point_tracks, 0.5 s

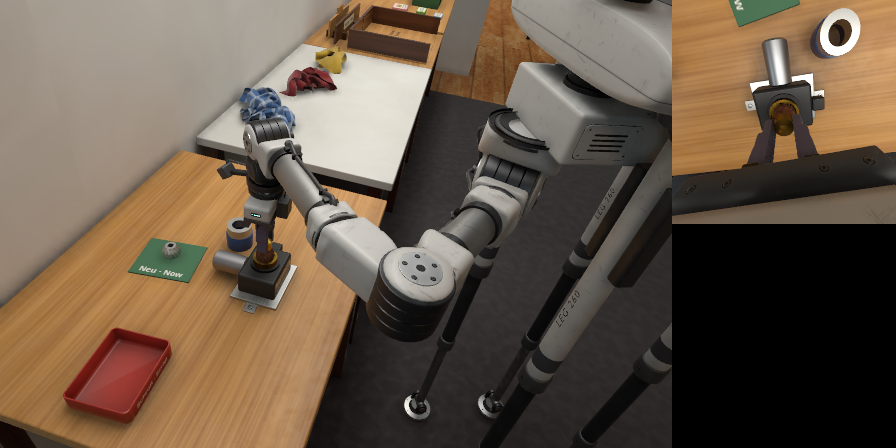R -138 33 891, -11 77 63, 19 -60 77, 25. Base. Camera 718, 10 -77 -63
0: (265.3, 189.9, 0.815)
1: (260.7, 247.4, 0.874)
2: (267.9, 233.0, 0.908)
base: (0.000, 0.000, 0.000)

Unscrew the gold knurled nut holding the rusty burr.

0: (265.1, 189.9, 0.815)
1: (268.1, 242.5, 0.886)
2: (260.6, 237.6, 0.895)
